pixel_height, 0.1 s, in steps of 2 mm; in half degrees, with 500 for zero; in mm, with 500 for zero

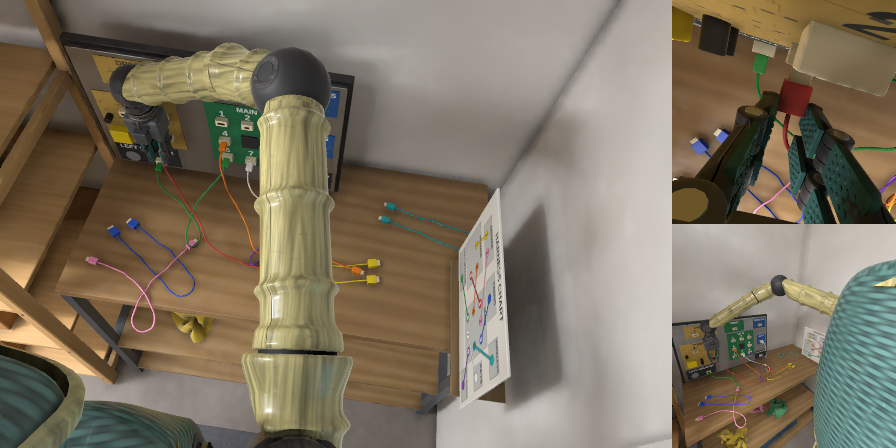R -359 1002 797, 2 100 7, 99 -1 -13, 21. Camera 1954, 7 85 52, 100 -8 0

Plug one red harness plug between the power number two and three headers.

R160150475500500500479
